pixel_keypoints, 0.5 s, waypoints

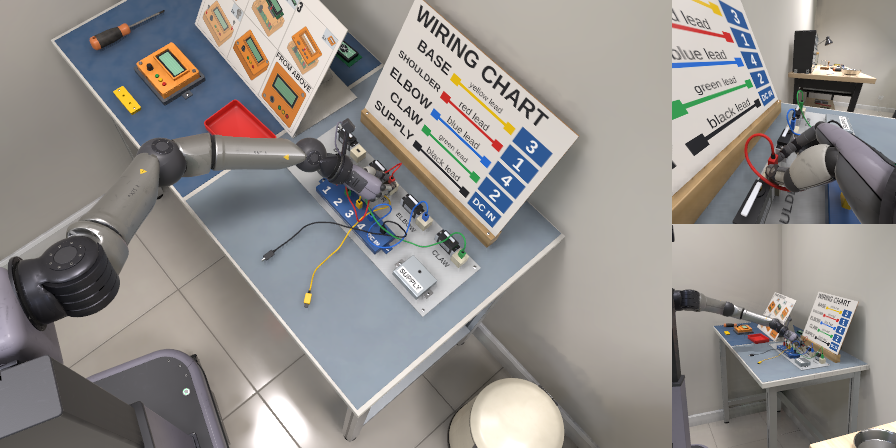R 116 -93 1405, 60 -8 79, 59 72 -37, 1, tips 14 29 104, 13 49 105, 6 37 53, -9 36 47. Base. Camera 1286, 2 -42 -91

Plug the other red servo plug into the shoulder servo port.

R519436508550433506554439507t501523490i505476489m500501500r500500501 B500500500
